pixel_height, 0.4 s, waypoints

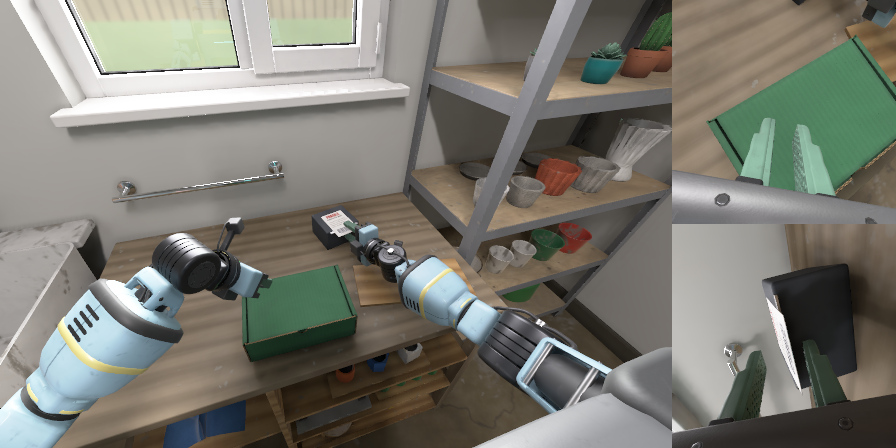R 39 543 635, -50 20 84, 10 98 -18, 35. L -162 470 382, 28 82 50, 88 0 -48, 18. Base. Camera 626, 0 63 78, 100 0 0

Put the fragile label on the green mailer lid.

R348229084500500500465 L261280156 B500500500
